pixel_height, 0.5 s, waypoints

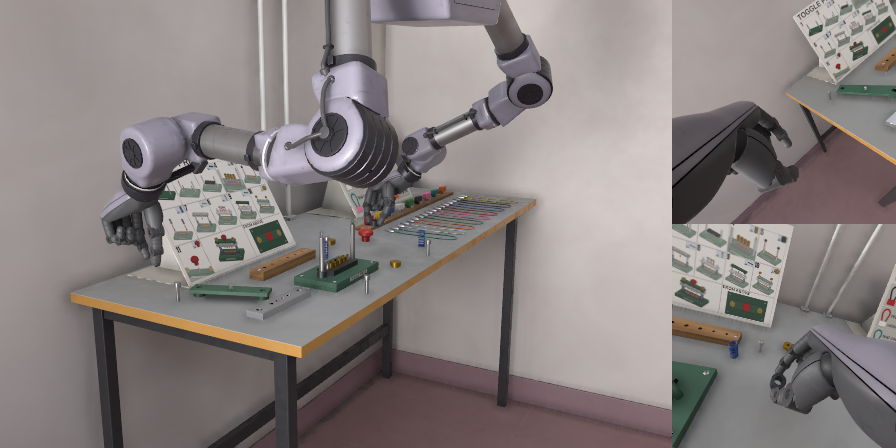R 98 403 1773, -24 94 -24, -71 0 71, 8, tips 15 29 124, 22 60 126, 5 44 67, -12 42 60, -27 39 54. L -309 315 1124, 10 99 10, 71 0 -70, 15, tips 15 -25 124, 22 -67 126, 5 -44 74, -11 -40 66, -27 -38 59. Base. Camera 496, 0 23 97, 100 0 0

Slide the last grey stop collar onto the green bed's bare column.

R358206145499477500492t502510498i499492497m500500497r500501497l500501498 L147254181500500500500t500500500i500500500m500500500r500500500l500500500
